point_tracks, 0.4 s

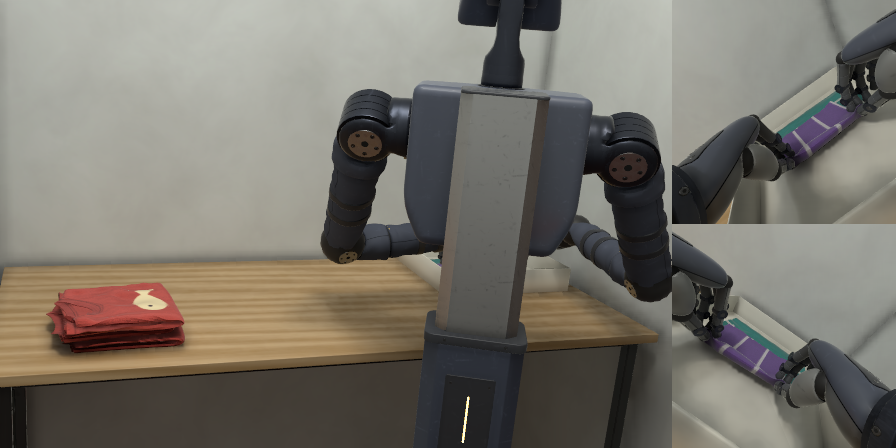R 442 101 2055, -35 78 52, -37 -62 69, 0, tips 15 41 123, 21 56 125, 4 56 125, -12 52 122, -28 54 109. L 307 101 2010, -2 78 62, 13 62 -77, 0, tips 15 -38 125, 23 -52 126, 4 -53 127, -13 -47 122, -27 -49 110. Base. Camera 610, 7 -97 -24
0: (531.0, 225.9, 1.993)
1: (510.5, 265.1, 2.048)
2: (506.4, 259.9, 2.062)
3: (0.015, 0.041, 0.123)
4: (0.021, 0.056, 0.125)
5: (0.004, 0.056, 0.125)
6: (-0.012, 0.052, 0.122)
7: (-0.028, 0.054, 0.109)
10: (463.9, 226.0, 1.935)
11: (459.0, 266.1, 2.002)
12: (457.1, 260.8, 2.018)
13: (0.015, -0.038, 0.125)
14: (0.023, -0.052, 0.126)
15: (0.004, -0.053, 0.127)
16: (-0.013, -0.047, 0.122)
17: (-0.027, -0.049, 0.110)
base: (0.000, 0.000, 0.000)

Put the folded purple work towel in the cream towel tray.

0: (530.9, 230.7, 1.992)
1: (511.4, 270.7, 2.044)
2: (507.2, 265.6, 2.059)
3: (0.015, 0.043, 0.122)
4: (0.020, 0.053, 0.124)
5: (0.004, 0.057, 0.124)
10: (464.2, 231.3, 1.934)
11: (459.9, 272.1, 1.998)
12: (457.8, 266.9, 2.014)
13: (0.016, -0.057, 0.119)
14: (0.020, -0.040, 0.122)
15: (0.004, -0.047, 0.124)
base: (0.000, 0.000, 0.001)
